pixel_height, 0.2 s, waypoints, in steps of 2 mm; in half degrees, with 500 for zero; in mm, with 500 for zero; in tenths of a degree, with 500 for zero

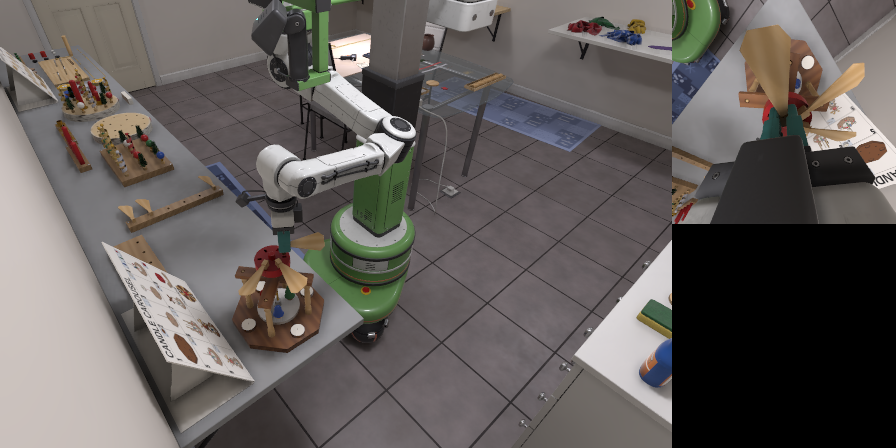R -122 687 710, -2 100 -3, 15 -3 -99, 12. Base. Camera 1718, 0 66 75, 100 -1 0

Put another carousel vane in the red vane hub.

R284246512498499501488 B500500500
